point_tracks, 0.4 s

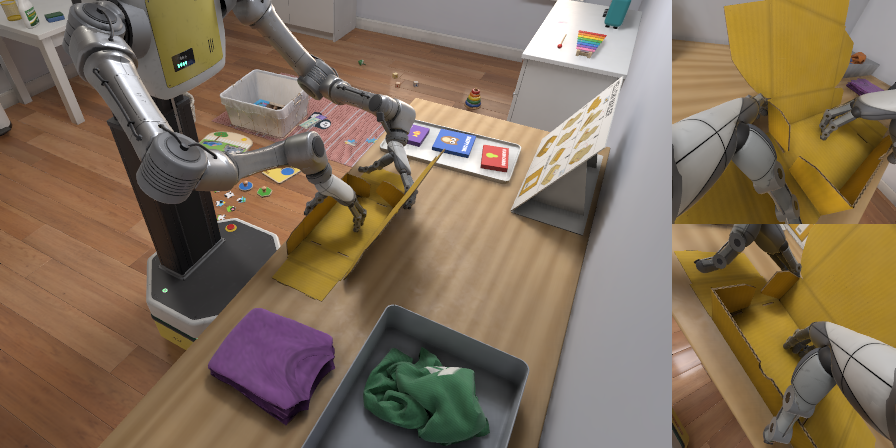R -7 -19 1260, -21 70 69, 97 22 7, 104, tips 8 -20 128, 26 112 133, 6 116 131, -11 115 131. L 118 -95 1328, -63 76 15, -64 -62 46, 104, tips 6 39 115, 23 -143 110, 6 -143 113, -12 -144 108. Base. Camera 1633, 0 -73 -68
0: (342.2, 182.0, 1.178)
1: (309.9, 210.7, 1.255)
2: (354.7, 220.9, 1.264)
3: (0.008, -0.020, 0.128)
4: (0.026, 0.112, 0.133)
5: (0.006, 0.116, 0.131)
6: (-0.011, 0.115, 0.131)
10: (404.1, 156.0, 1.310)
11: (362.0, 176.8, 1.356)
12: (391.8, 202.3, 1.300)
13: (0.006, 0.039, 0.115)
14: (0.023, -0.143, 0.110)
15: (0.006, -0.143, 0.113)
16: (-0.012, -0.144, 0.108)
base: (0.000, 0.000, 0.000)

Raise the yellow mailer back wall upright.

0: (343.6, 187.6, 1.186)
1: (309.0, 214.0, 1.261)
2: (352.8, 226.4, 1.274)
3: (0.008, -0.019, 0.128)
4: (0.025, 0.119, 0.131)
5: (0.006, 0.119, 0.132)
10: (398.0, 152.7, 1.298)
11: (354.0, 172.0, 1.334)
12: (385.5, 199.8, 1.296)
13: (0.005, 0.040, 0.115)
14: (0.028, -0.142, 0.113)
15: (0.007, -0.144, 0.112)
